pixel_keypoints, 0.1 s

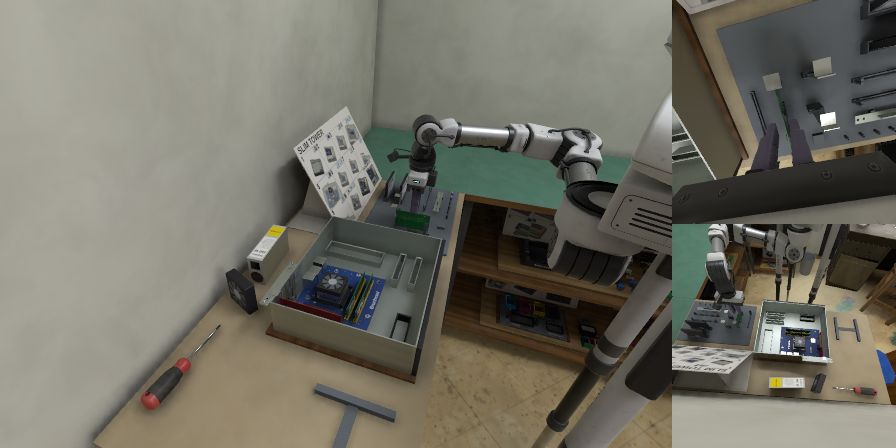R 227 -51 1024, -1 82 57, 36 -53 77, 16. Base. Camera 623, 0 -83 -56

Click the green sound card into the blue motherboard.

R583420506 B500500500
